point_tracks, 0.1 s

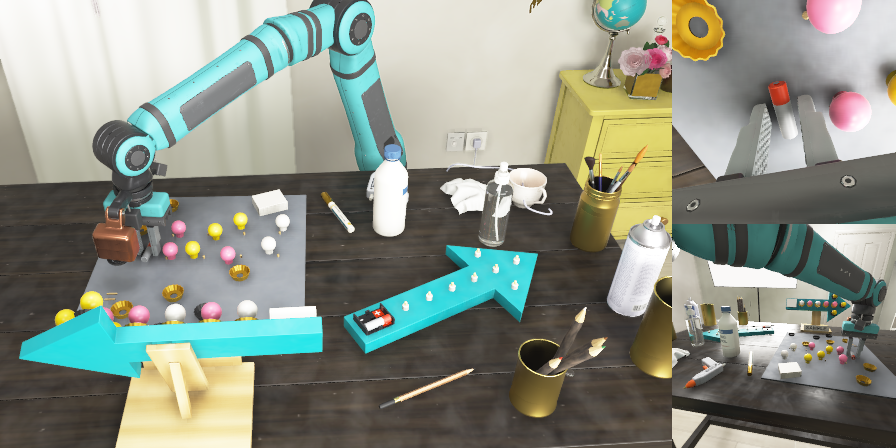R -369 47 1291, 1 80 60, 99 6 -9, 24. Camera 834, 0 -80 -60
0: (134.7, 196.8, 1.219)
1: (135.6, 246.6, 1.293)
2: (157.5, 247.9, 1.289)

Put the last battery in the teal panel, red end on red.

0: (135.1, 196.7, 1.218)
1: (139.3, 246.5, 1.292)
2: (153.8, 247.5, 1.290)
